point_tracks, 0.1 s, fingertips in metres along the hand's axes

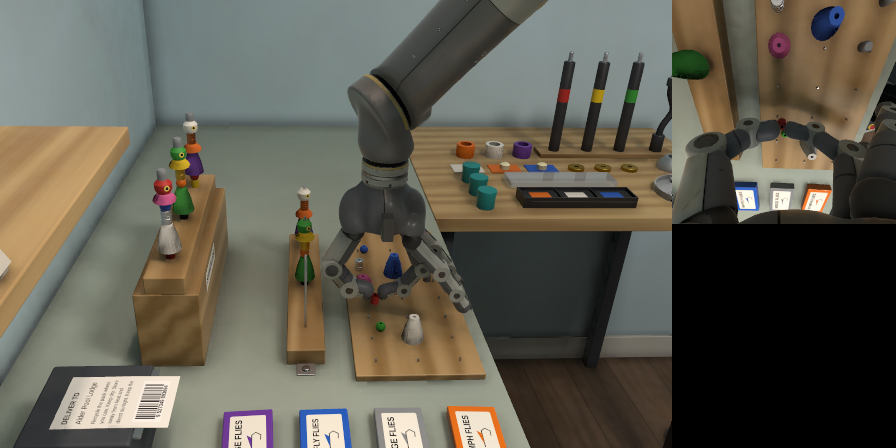R 57 100 909, -2 89 46, 100 0 6, 5, tips 0 -17 158, 30 118 163, 0 11 160, -30 115 165. Camera 538, 2 -89 -45
0: (380.7, 217.8, 0.855)
1: (367.1, 294.4, 0.909)
2: (384.6, 294.2, 0.910)
3 thumb: (0.000, -0.017, 0.158)
4 index: (0.030, 0.118, 0.163)
5 middle: (0.000, 0.011, 0.160)
6 ring: (-0.030, 0.115, 0.165)

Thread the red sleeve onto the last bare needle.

0: (374.1, 189.9, 0.831)
1: (361.9, 270.2, 0.885)
2: (377.4, 270.1, 0.886)
3 thumb: (0.000, -0.015, 0.157)
4 index: (0.030, 0.112, 0.167)
5 middle: (0.000, 0.009, 0.159)
6 ring: (-0.030, 0.111, 0.168)
